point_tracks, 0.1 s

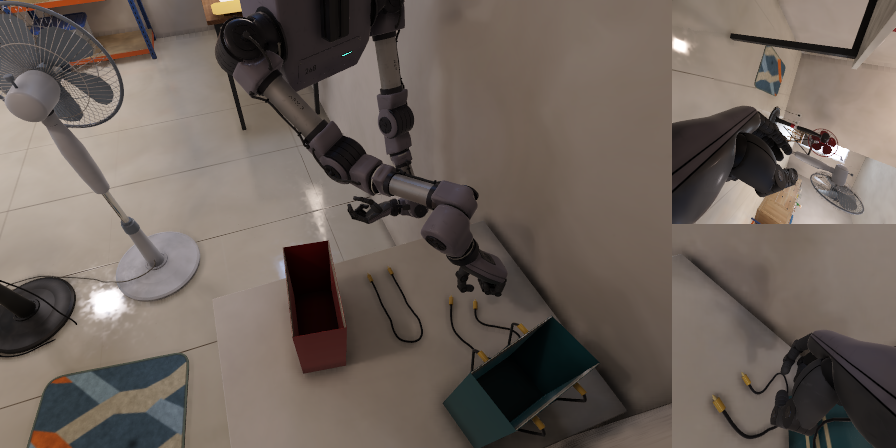R 326 153 829, 6 82 58, 100 -8 1, 11, tips 16 28 108, 23 65 109, 5 44 74, -11 40 66, -27 38 60. L 63 -74 1288, -84 -50 -20, 53 -82 -22, 19, tips 15 -30 124, 22 -64 125, 5 -64 125, -11 -40 66, -27 -38 60. Base. Camera 1615, -2 -62 -78
0: (486.8, 249.3, 0.760)
1: (470.5, 290.4, 0.829)
2: (484.1, 289.3, 0.829)
3: (0.016, 0.028, 0.108)
4: (0.023, 0.065, 0.109)
5: (0.005, 0.044, 0.074)
6: (-0.011, 0.040, 0.066)
7: (-0.027, 0.038, 0.060)
10: (380.3, 219.1, 1.313)
11: (355.8, 197.7, 1.284)
12: (349.8, 206.8, 1.293)
13: (0.015, -0.030, 0.124)
14: (0.022, -0.064, 0.125)
15: (0.005, -0.064, 0.125)
16: (-0.011, -0.040, 0.066)
17: (-0.027, -0.038, 0.060)
base: (0.000, 0.000, 0.000)

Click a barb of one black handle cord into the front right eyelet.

0: (483.9, 254.6, 0.776)
1: (468.2, 294.5, 0.844)
2: (481.4, 293.4, 0.845)
4: (0.022, 0.065, 0.109)
5: (0.005, 0.044, 0.075)
6: (-0.011, 0.040, 0.067)
10: (379.9, 222.5, 1.329)
11: (355.7, 201.4, 1.300)
12: (349.7, 210.5, 1.308)
